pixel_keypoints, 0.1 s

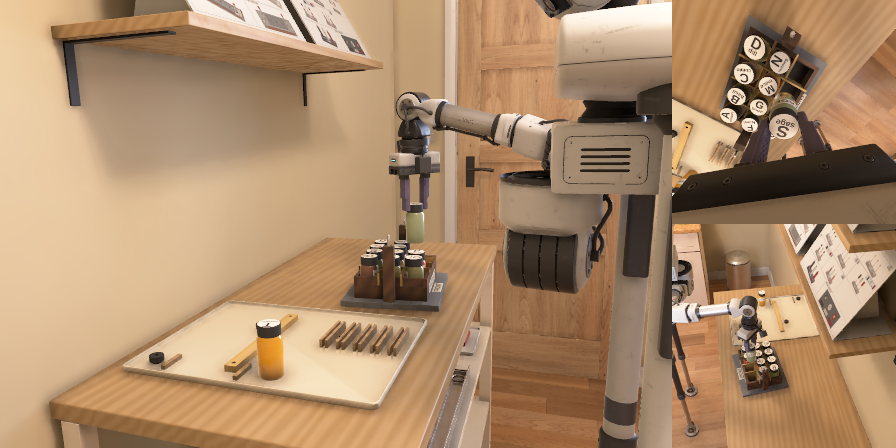R 184 -45 1319, 3 98 18, 90 -11 43, 38. Base. Camera 422, -4 -98 -19

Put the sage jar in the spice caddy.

R581393505573471507590468504 B500500500
